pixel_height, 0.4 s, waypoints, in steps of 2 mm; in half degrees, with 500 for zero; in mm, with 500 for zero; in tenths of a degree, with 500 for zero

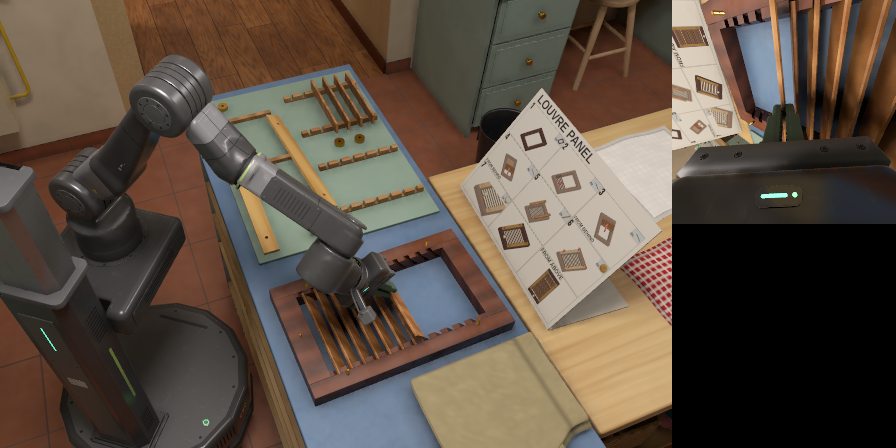R 109 1050 717, 56 76 32, -71 64 -29, 5. Base. Camera 2001, 0 76 65, 100 0 0

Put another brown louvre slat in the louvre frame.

R389289473500500501495 B500500500
